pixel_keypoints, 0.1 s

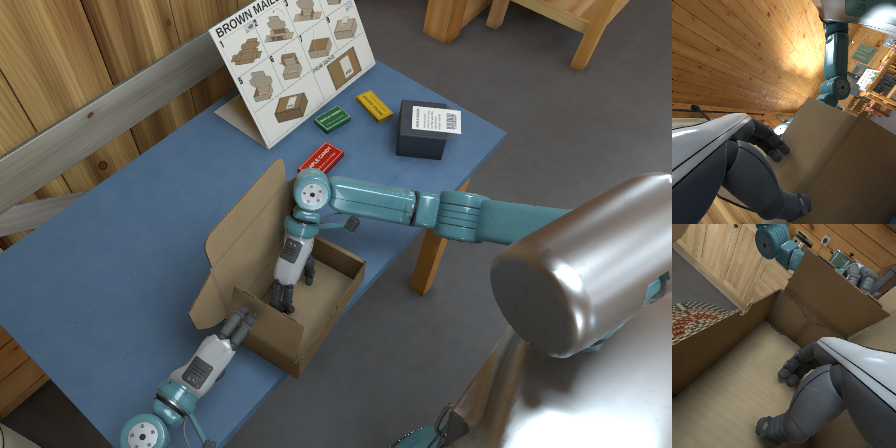R -74 137 1101, 6 64 77, -53 67 -51, 55, tips 16 12 124, 21 82 125, 4 81 125. L -164 186 955, 29 -30 91, -47 78 41, 56, tips 15 -11 124, 21 -83 126, 4 -82 125. Base. Camera 1823, 3 -57 -82

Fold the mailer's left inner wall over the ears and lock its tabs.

R454553509474583510452628509t498500500i500500500m499511503 L379702508396676509419626515t500500500i500501499m500500500 B500500500
